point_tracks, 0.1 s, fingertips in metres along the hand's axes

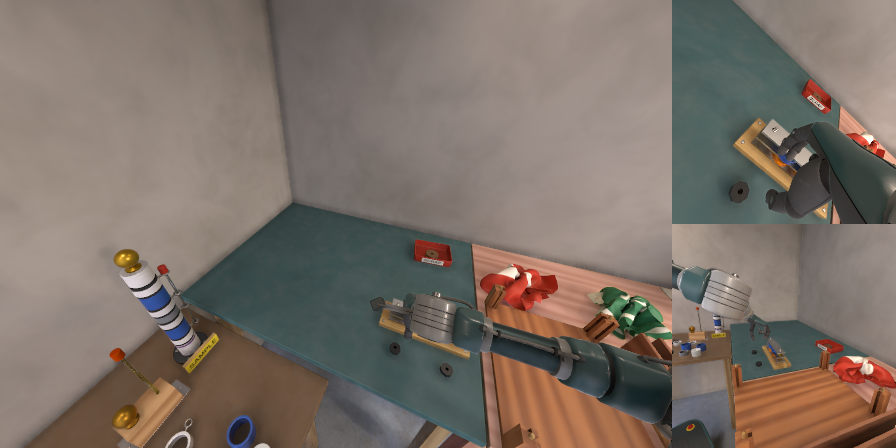R 195 272 608, 1 82 57, 30 -55 78, 47, tips 15 16 125, 24 78 125, 6 78 125, -10 40 66, -21 38 59. Base. Camera 1453, 0 -82 -57
0: (415.7, 295.1, 0.539)
1: (406.2, 334.9, 0.582)
2: (407.4, 312.6, 0.634)
3 thumb: (0.015, 0.016, 0.125)
4 index: (0.024, 0.078, 0.125)
5 middle: (0.006, 0.078, 0.125)
6 ring: (-0.010, 0.040, 0.066)
7 little: (-0.021, 0.038, 0.059)
base: (0.000, 0.000, 0.000)

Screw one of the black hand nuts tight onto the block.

0: (405.4, 306.8, 0.541)
1: (397.5, 344.7, 0.585)
2: (398.0, 323.7, 0.633)
3 thumb: (0.015, 0.020, 0.124)
4 index: (0.024, 0.076, 0.125)
5 middle: (0.007, 0.076, 0.125)
7 little: (-0.021, 0.039, 0.060)
